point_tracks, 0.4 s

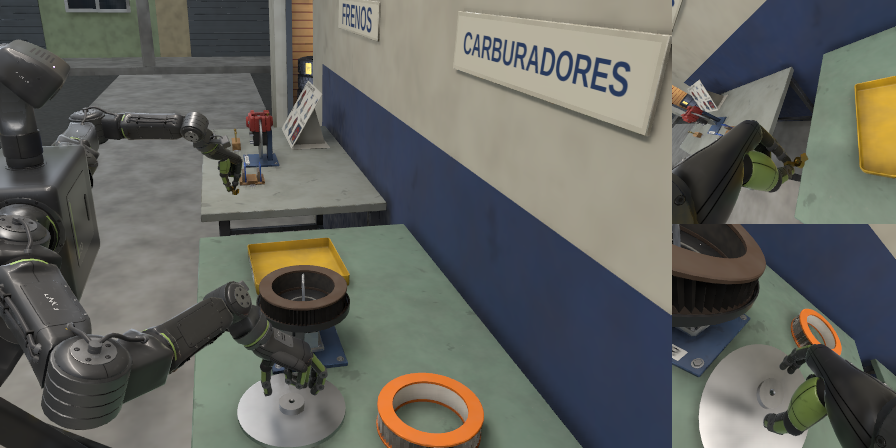R -84 305 1048, -1 92 39, 99 -5 14, 68, tips 15 5 124, 24 87 125, 6 89 125, -10 41 61, -22 40 55. L -311 -111 1670, -2 92 39, -62 30 -73, 0, tips 15 -40 124, 16 -54 125, 7 -45 63, -10 -42 56, -22 -42 51. Base. Camera 747, 1 -92 -39
0: (288.9, 332.1, 1.000)
1: (266.4, 388.4, 1.041)
2: (313.6, 384.3, 1.054)
3: (0.015, 0.005, 0.124)
4: (0.024, 0.087, 0.125)
5: (0.006, 0.089, 0.125)
6: (-0.010, 0.041, 0.061)
7: (-0.022, 0.040, 0.055)
10: (228.1, 146.6, 1.623)
11: (227.8, 186.7, 1.663)
12: (232.8, 185.0, 1.677)
13: (0.015, -0.040, 0.124)
14: (0.016, -0.054, 0.125)
15: (0.007, -0.045, 0.063)
16: (-0.010, -0.042, 0.056)
17: (-0.022, -0.042, 0.051)
base: (0.000, 0.000, 0.000)

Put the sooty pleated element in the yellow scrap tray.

0: (285.9, 282.1, 0.981)
1: (264.3, 341.8, 1.021)
2: (310.4, 337.6, 1.035)
3: (0.015, 0.007, 0.125)
5: (0.006, 0.087, 0.125)
6: (-0.010, 0.041, 0.064)
7: (-0.022, 0.040, 0.058)
10: (227.9, 146.5, 1.623)
11: (227.6, 186.6, 1.663)
12: (232.7, 184.9, 1.677)
13: (0.016, -0.049, 0.121)
14: (0.018, -0.045, 0.122)
16: (-0.011, -0.042, 0.056)
